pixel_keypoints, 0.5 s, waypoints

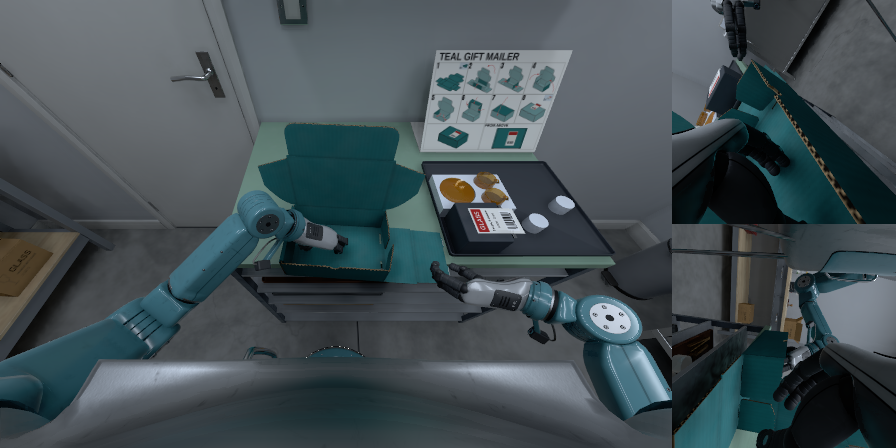R 239 98 489, -32 -35 88, -95 4 -32, 33, tips 15 23 124, 21 70 125, 4 71 125. L -37 64 583, -3 33 94, -100 -3 -2, 65, tips 15 -6 124, 21 -86 125, 4 -87 126. Base. Head 0 56. Camera 540, 0 -56 -83

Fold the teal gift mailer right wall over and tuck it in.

R655669581624599552610600578t500509500i500492500m500491500 L485518511467536507502538510t500500500i502495500m500500500 B500500500 E501499
